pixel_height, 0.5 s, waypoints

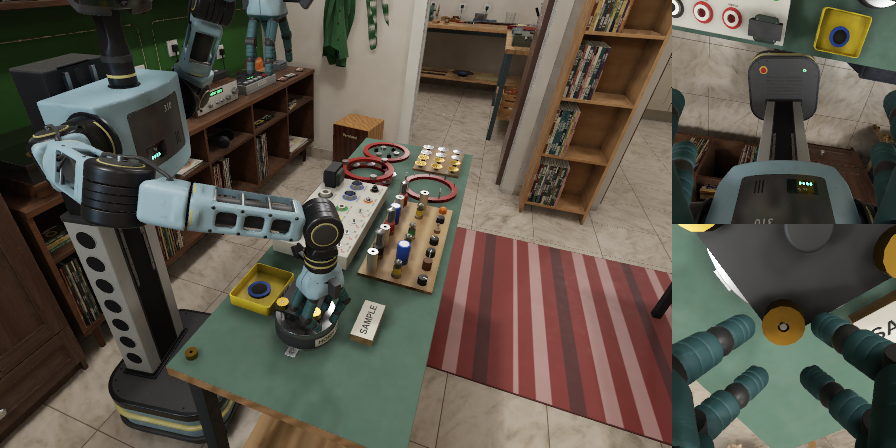R -15 578 532, 0 100 0, 80 0 60, 32, tips 18 -24 131, 19 24 131, -19 18 130, -19 -18 130. L -129 170 852, 0 100 0, -19 0 -98, 112, tips 19 66 131, 19 -66 131, -19 -66 131, -19 66 131. Base. Camera 680, 2 56 83, 100 -3 0

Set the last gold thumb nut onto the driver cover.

R316307125500490500498t500501500i500499500m500504501r500495501 L270060510500500500500 B500500500
